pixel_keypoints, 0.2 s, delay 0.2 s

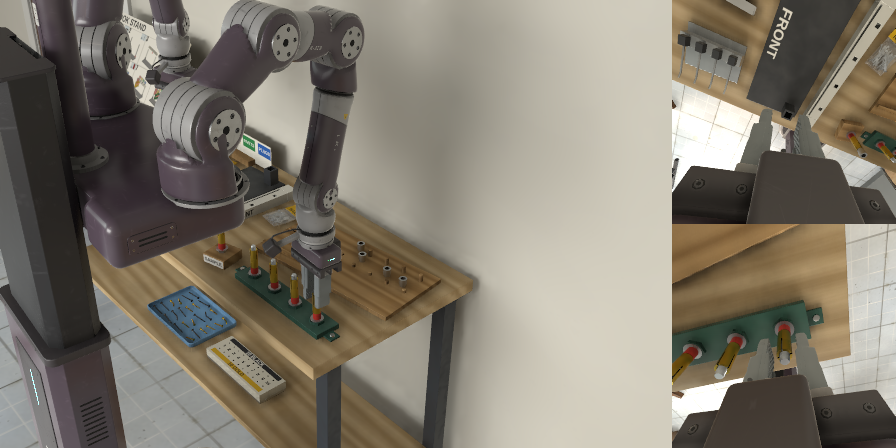R -37 136 1573, -1 86 51, 59 41 -69, 27. L -352 -237 1882, 0 86 51, 83 29 -47, 27. Base. Camera 1749, 0 -86 -52

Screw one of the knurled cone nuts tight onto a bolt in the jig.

R482507496476580496490597496 L340268500 B500500500
